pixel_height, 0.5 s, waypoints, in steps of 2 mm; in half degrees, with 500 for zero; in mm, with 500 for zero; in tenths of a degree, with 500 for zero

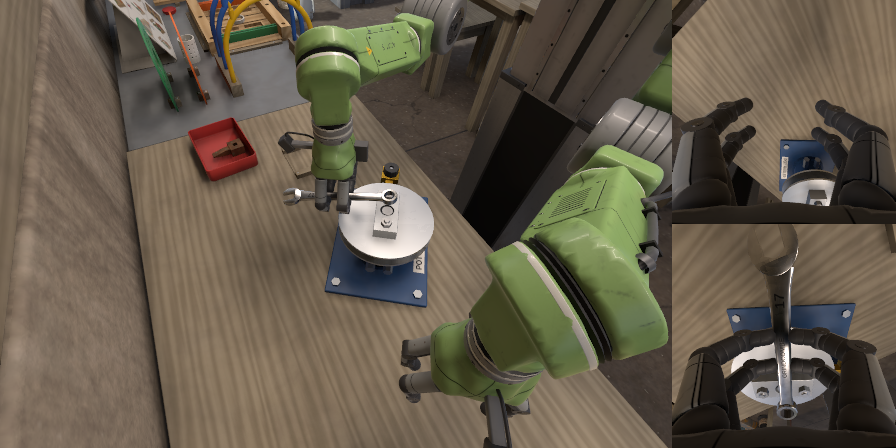R 4 473 409, 6 100 -1, 18 -1 98, 12, tips 18 -15 130, 18 12 129, -18 13 130, -18 -14 130. L 137 441 86, 0 100 0, -99 0 16, 69, tips 18 42 146, 18 -43 147, -18 -43 146, -18 43 146. Base. Camera 1416, 0 80 60, 100 0 0

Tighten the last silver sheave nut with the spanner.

R339193470500502501488t500506497i502489493m502488494r502514492 L450383488500500500501t500500500i500499500m500500500r500500500
